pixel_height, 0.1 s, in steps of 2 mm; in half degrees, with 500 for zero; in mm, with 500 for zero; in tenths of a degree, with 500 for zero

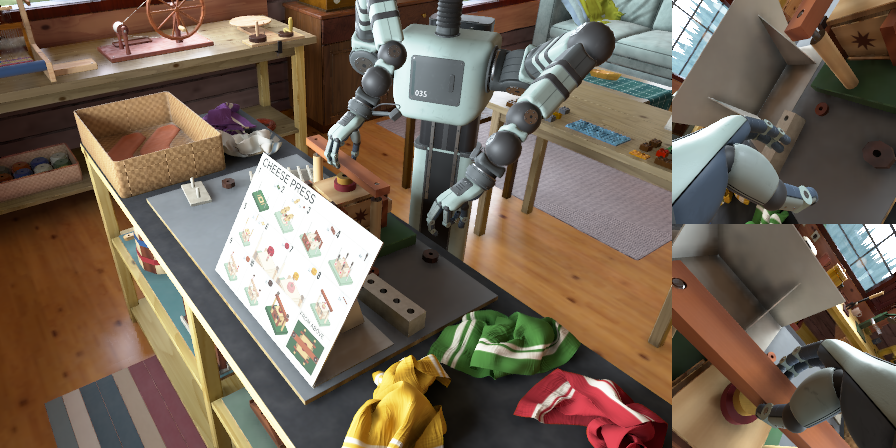R 17 609 1205, 0 100 -1, -85 -1 -52, 34, tips 12 14 104, 20 61 105, 5 61 105, -9 37 47. L 238 660 993, -1 100 0, 94 1 34, 54, tips 13 -6 105, 20 -73 105, 5 -73 105, -8 -34 56. Base. Camera 1633, 0 55 84, 100 0 0

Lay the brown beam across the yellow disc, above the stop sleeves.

R343164507500500500485t503529492i498486496m500487496r500500500 L447225486500500500501t500500500i500500500m500501500r500500500
